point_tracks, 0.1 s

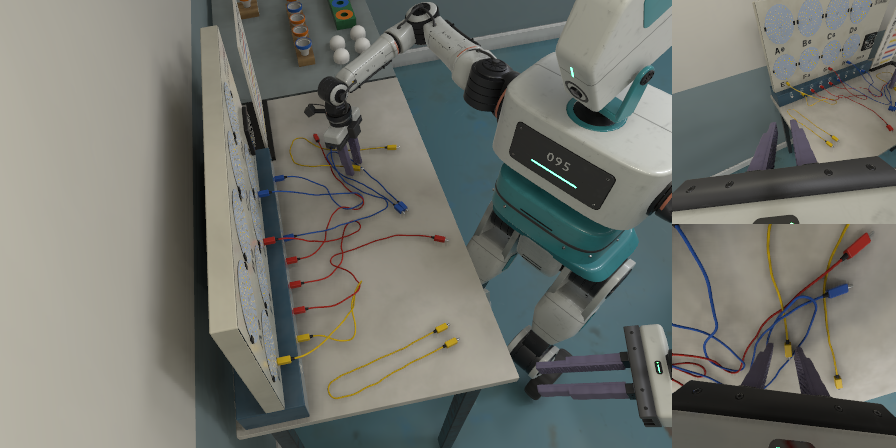R 51 -170 1431, 23 63 74, 46 -74 49, 40. L 325 239 761, -81 22 54, 17 -81 57, 24. Base. Camera 1087, -8 -58 -81
0: (343.7, 132.6, 1.343)
1: (347.9, 171.5, 1.417)
2: (357.1, 157.5, 1.446)
10: (634.3, 374.1, 0.696)
11: (544.6, 364.1, 0.773)
12: (546.8, 392.4, 0.748)
base: (0.000, 0.000, 0.000)

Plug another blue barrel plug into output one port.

0: (343.1, 126.1, 1.323)
1: (347.5, 165.9, 1.397)
2: (356.8, 151.8, 1.427)
10: (634.4, 374.2, 0.696)
11: (544.7, 364.2, 0.774)
12: (546.9, 392.4, 0.748)
